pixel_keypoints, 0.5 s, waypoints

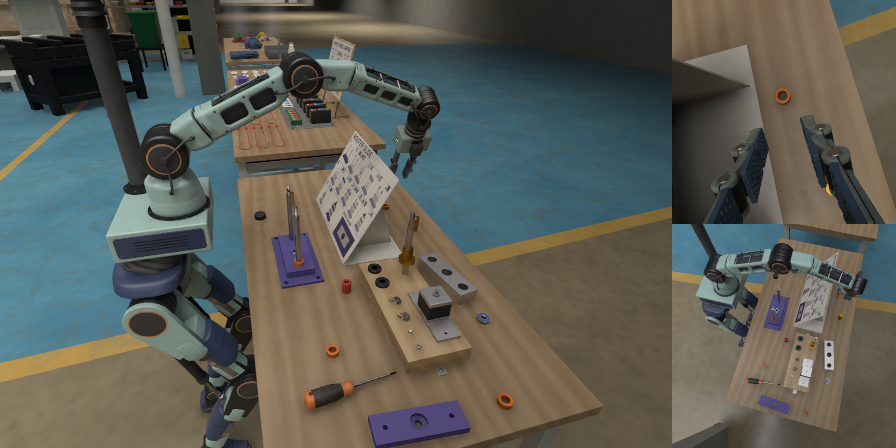R 209 -171 1249, -12 55 83, 97 -13 22, 37. Base. Camera 699, 0 -85 -53

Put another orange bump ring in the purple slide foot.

R557435620542468611556466610 B500500500
